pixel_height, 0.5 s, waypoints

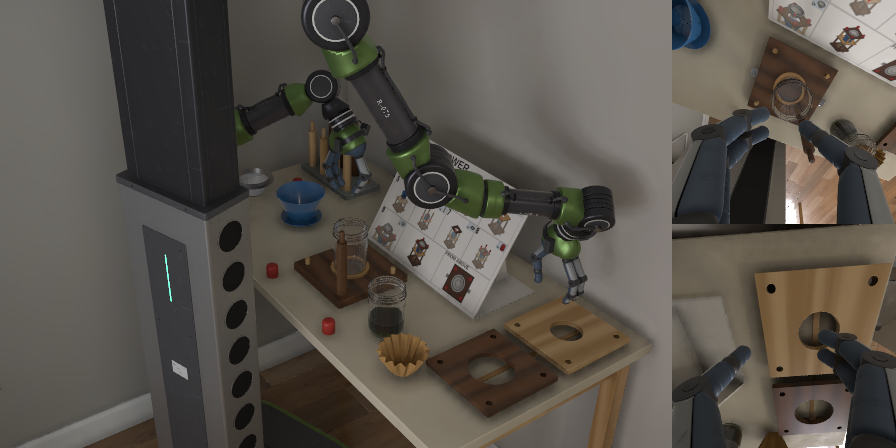R 474 1071 1505, 0 100 -3, 57 -2 -82, 74, tips 0 -46 146, 12 45 147, -12 45 147. L 23 926 1702, -1 100 1, 79 2 -62, 32, tips 0 25 145, 12 -24 147, -12 -24 146. Base. Camera 1170, 0 52 86, 100 0 0

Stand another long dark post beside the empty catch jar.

R553285100t500500500i500500500m500500500 L349156244501475499504t500502500i500498500m500498500 B500500500
